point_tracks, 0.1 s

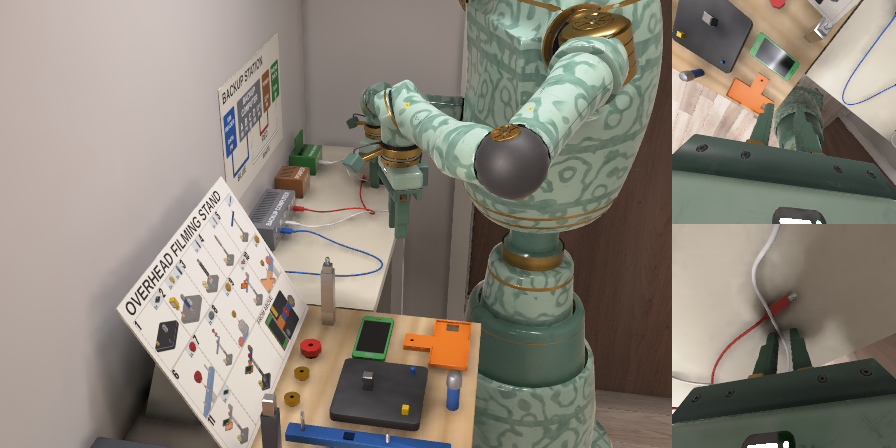R 103 -106 1971, 1 88 47, 52 -41 75, 18. L 105 3 1351, 1 88 47, -19 -46 87, 28. Base. Camera 846, -1 -88 -47
0: (377.2, 134.9, 1.915)
1: (372.9, 183.0, 1.957)
2: (380.2, 177.4, 1.985)
10: (399.0, 159.7, 1.294)
11: (393.4, 218.1, 1.372)
12: (400.7, 231.4, 1.330)
base: (0.000, 0.000, 0.000)

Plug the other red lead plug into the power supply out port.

0: (377.5, 135.0, 1.915)
1: (373.6, 182.8, 1.959)
2: (380.1, 177.7, 1.984)
10: (398.9, 159.7, 1.294)
11: (393.4, 218.1, 1.372)
12: (400.7, 231.4, 1.330)
